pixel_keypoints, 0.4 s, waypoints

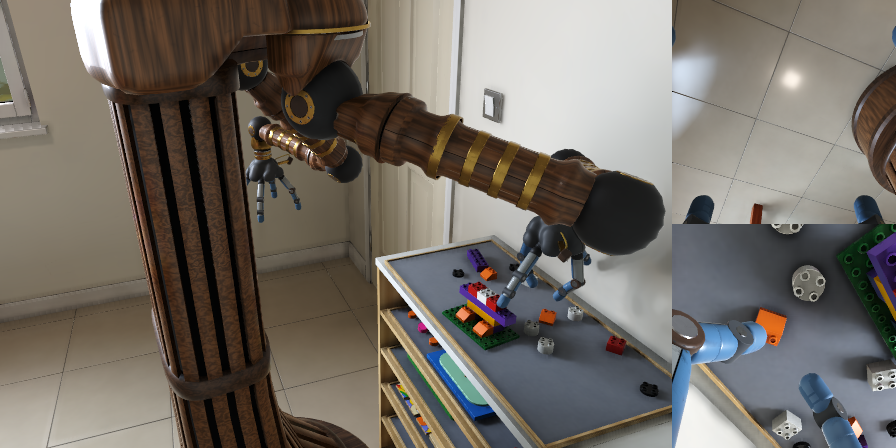R 471 142 1226, 2 89 45, -56 -36 75, 44, tips 0 -32 179, 146 0 157, 0 32 178, -146 0 157. L -244 -67 1960, 4 91 42, 99 1 -11, 195, tips 0 110 179, 110 0 179, 0 -110 179, -110 0 179. Base. Camera 767, -4 -91 -42

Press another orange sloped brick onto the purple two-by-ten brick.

R718549525724623528699612514t500500500i500500500m500500500r500500500 B500500500
